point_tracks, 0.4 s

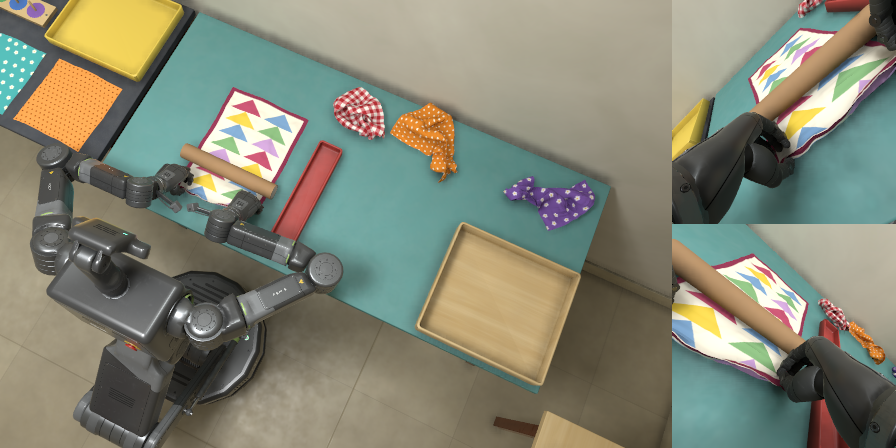R -277 -42 1661, 0 25 97, 43 -87 23, 0, tips 16 54 118, 20 58 125, 3 56 124, -12 54 122, -27 55 109. L -475 -115 1708, 0 26 96, -49 84 -23, 17, tips 16 -35 122, 21 -66 125, 4 -68 124, -12 -66 122, -28 -68 109. Base. Camera 1626, 1 -28 -96
0: (237.2, 197.4, 1.545)
1: (242.4, 212.1, 1.659)
2: (245.5, 206.4, 1.663)
3: (0.016, 0.054, 0.118)
4: (0.020, 0.058, 0.125)
5: (0.003, 0.056, 0.124)
6: (-0.012, 0.054, 0.122)
7: (-0.027, 0.055, 0.109)
10: (172.2, 172.7, 1.592)
11: (179.9, 191.1, 1.704)
12: (186.5, 181.3, 1.712)
13: (0.016, -0.035, 0.122)
14: (0.021, -0.066, 0.125)
15: (0.004, -0.068, 0.124)
16: (-0.012, -0.066, 0.122)
17: (-0.028, -0.068, 0.109)
base: (0.000, 0.000, 0.000)

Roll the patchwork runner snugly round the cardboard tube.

0: (237.2, 197.4, 1.545)
1: (242.4, 212.0, 1.659)
2: (245.5, 206.4, 1.663)
3: (0.019, 0.068, 0.109)
4: (0.020, 0.042, 0.118)
5: (0.004, 0.050, 0.121)
10: (172.9, 172.3, 1.594)
11: (181.2, 189.8, 1.706)
12: (186.6, 181.9, 1.713)
13: (0.016, -0.038, 0.122)
14: (0.021, -0.062, 0.124)
15: (0.004, -0.064, 0.124)
16: (-0.012, -0.062, 0.122)
17: (-0.028, -0.065, 0.109)
